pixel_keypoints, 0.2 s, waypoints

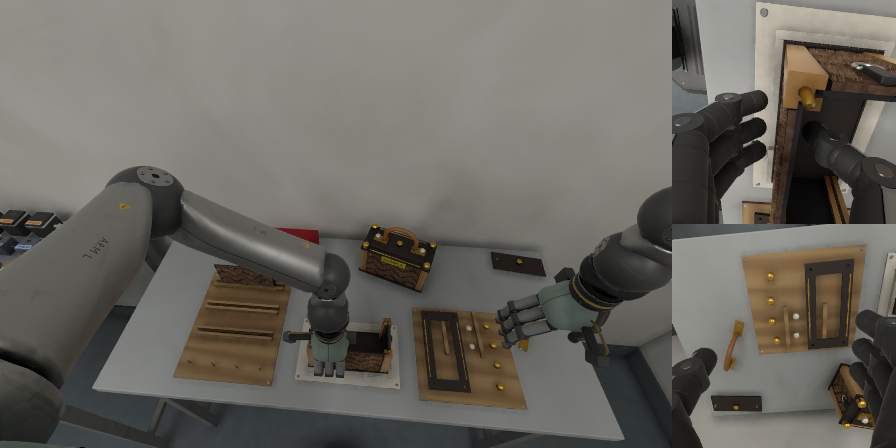R 375 201 567, 0 66 75, -100 -7 6, 108, tips 0 -64 145, 23 62 147, 0 62 147, -23 62 147. L -11 309 720, 1 67 74, 6 -74 67, 28, tips 0 24 145, 23 -21 147, 0 -22 146, -23 -21 146. Base. Camera 827, 0 -66 -75

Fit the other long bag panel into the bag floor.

R740616500739666499665656500t500500500i500500500m500500500r500500500 L492646442494666448493693453t500500500i500500500m500500500r500500500 B500500500
